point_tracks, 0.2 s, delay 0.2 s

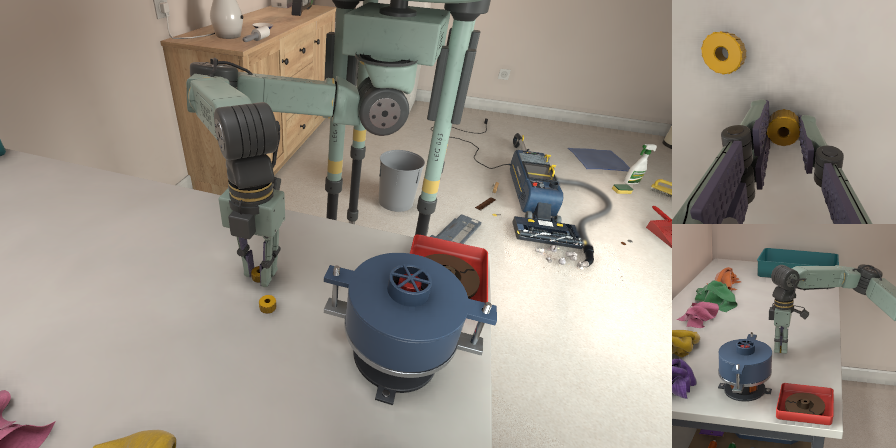R -130 74 674, -5 80 59, -96 -20 20, 23. Base. Camera 489, 4 -80 -59
0: (252.2, 208.4, 0.603)
1: (269.6, 270.0, 0.670)
2: (245.9, 264.4, 0.679)
base: (0.000, 0.000, 0.000)

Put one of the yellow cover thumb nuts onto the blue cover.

0: (254.1, 190.3, 0.581)
1: (270.9, 254.8, 0.650)
2: (248.4, 251.3, 0.654)
